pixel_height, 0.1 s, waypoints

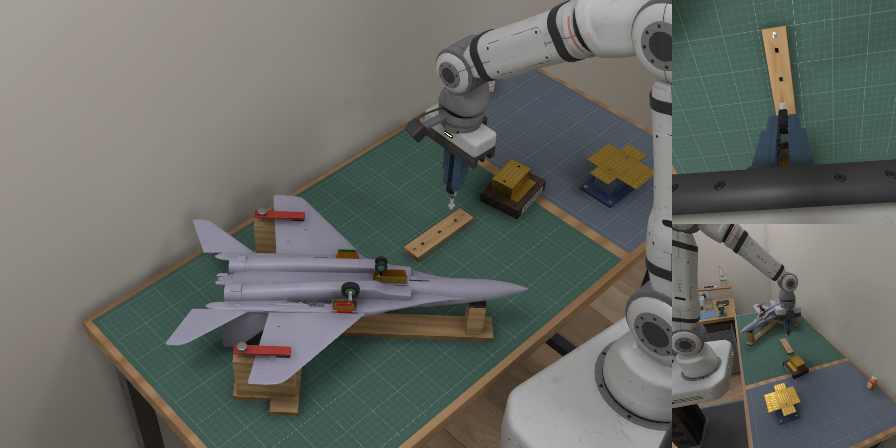R 187 1015 1087, 1 100 0, -64 1 77, 8. Camera 1131, 0 72 70, 100 0 0

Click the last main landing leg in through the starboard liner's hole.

R429174163500522499492
